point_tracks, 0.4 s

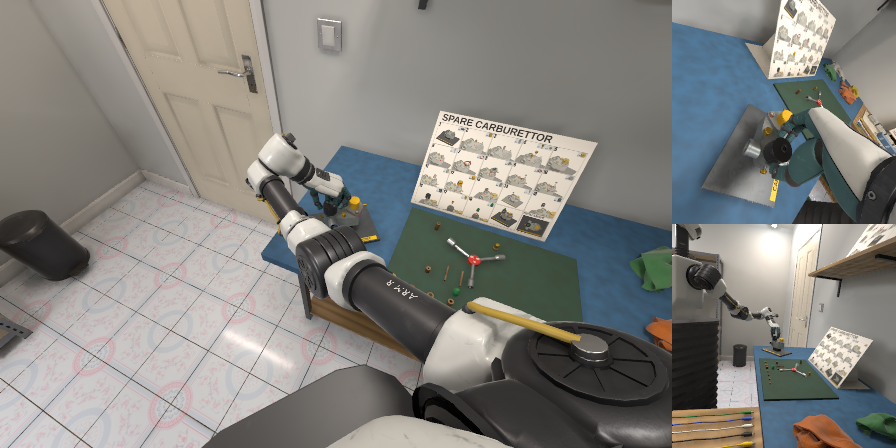R -17 -57 796, 4 65 76, 99 -13 6, 41, tips 15 18 124, 24 74 126, 6 74 126, -10 42 57, -22 41 51. Base. Head -26 49. Camera 694, 1 -65 -76
0: (326.4, 169.7, 0.705)
1: (318.5, 204.4, 0.794)
2: (339.8, 201.7, 0.798)
3: (0.015, 0.018, 0.124)
4: (0.024, 0.074, 0.126)
5: (0.006, 0.074, 0.126)
6: (-0.010, 0.042, 0.057)
7: (-0.022, 0.041, 0.051)
base: (0.000, 0.000, 0.000)
head: (-0.448, 0.851)

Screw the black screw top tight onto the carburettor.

0: (326.9, 170.1, 0.704)
1: (319.8, 207.2, 0.787)
2: (338.6, 198.6, 0.806)
4: (0.023, 0.075, 0.126)
5: (0.007, 0.075, 0.125)
6: (-0.010, 0.040, 0.063)
7: (-0.021, 0.039, 0.058)
head: (-0.446, 0.851)
